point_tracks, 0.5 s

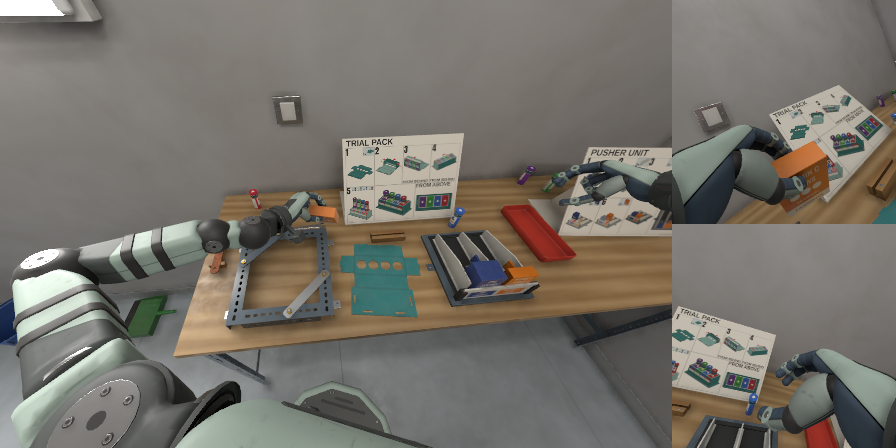R 469 -68 461, -48 30 83, 26 -85 46, 40, tips 13 13 104, 20 65 106, 5 65 105, -8 34 56. L -44 -35 615, 61 23 76, -13 97 -19, 23, tips 13 -20 104, 20 -55 105, 5 -56 105, -8 -36 47. Base. Camera 639, 0 -66 -76
0: (661.2, 158.8, 0.362)
1: (566.2, 201.7, 0.447)
2: (560.2, 179.0, 0.474)
3: (0.013, 0.013, 0.104)
4: (0.020, 0.065, 0.106)
5: (0.005, 0.065, 0.105)
6: (-0.008, 0.034, 0.056)
10: (285.2, 196.0, 0.524)
11: (317.9, 217.7, 0.611)
12: (320.2, 202.8, 0.619)
13: (0.013, -0.020, 0.104)
14: (0.020, -0.055, 0.105)
15: (0.005, -0.056, 0.105)
16: (-0.008, -0.036, 0.047)
base: (0.000, 0.000, 0.000)

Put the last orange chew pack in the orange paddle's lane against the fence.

0: (664.6, 160.0, 0.361)
1: (568.6, 202.6, 0.446)
2: (562.5, 179.8, 0.473)
10: (286.3, 196.1, 0.521)
11: (319.3, 215.3, 0.610)
12: (320.8, 205.5, 0.616)
13: (0.015, -0.038, 0.100)
14: (0.019, -0.047, 0.103)
15: (0.004, -0.047, 0.102)
16: (-0.008, -0.035, 0.048)
base: (-0.027, -0.086, 0.059)
